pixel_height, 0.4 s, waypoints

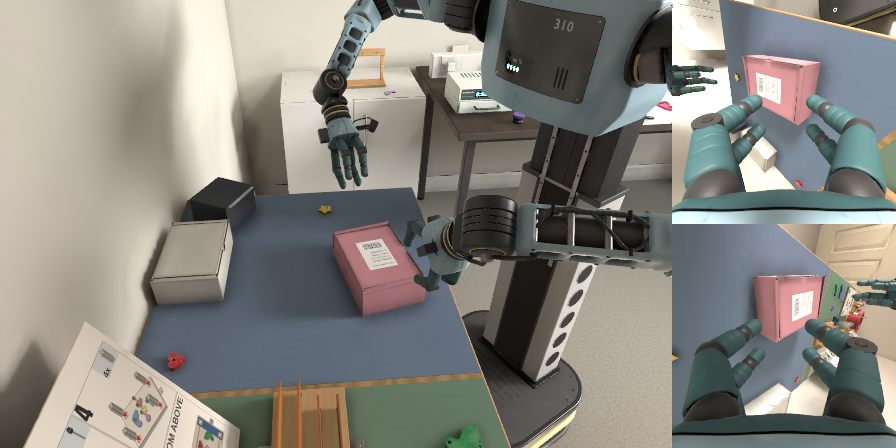R 26 537 916, 22 68 -70, 21 -74 -64, 43, tips 19 -30 131, 19 30 131, -19 30 131, -19 -31 131. L 138 522 618, -21 74 63, 23 67 -71, 45, tips 19 31 131, 19 -30 131, -19 -30 131, -19 35 131. Base. Camera 690, -1 59 81, 100 2 0

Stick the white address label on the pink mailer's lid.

R349166169505500501501i500500500m500500500r500500500 L434257186500501500501t500500500i500500500m500500500r500496500 B500500500
